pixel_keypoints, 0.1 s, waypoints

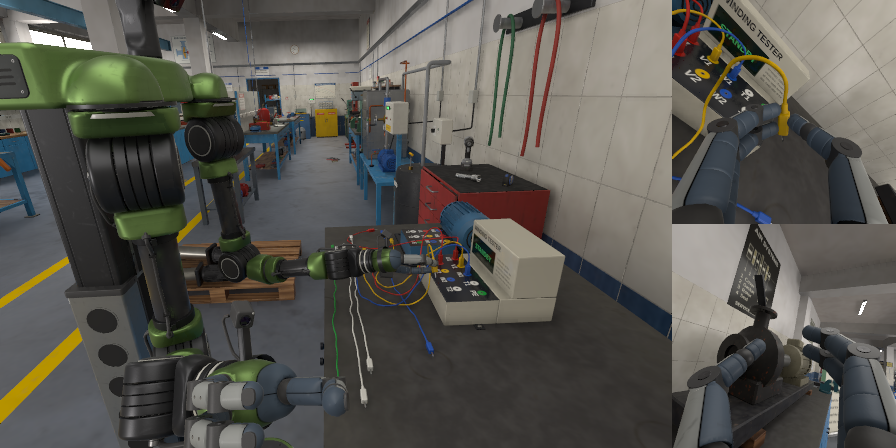R -29 120 228, 45 -32 -83, -89 -8 -45, 40, tips 0 -29 145, 12 28 147, -12 28 146. L 241 103 895, 99 9 15, 17 -32 -93, 7, tips 0 12 145, 12 -12 146, -12 -12 146. Base. Camera 1531, -3 -94 -35

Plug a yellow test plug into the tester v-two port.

R410750500499760505404784495t500500500i500500500m500500500 L557552591600549596596547587t500488495i500512495m500511496 B500499500
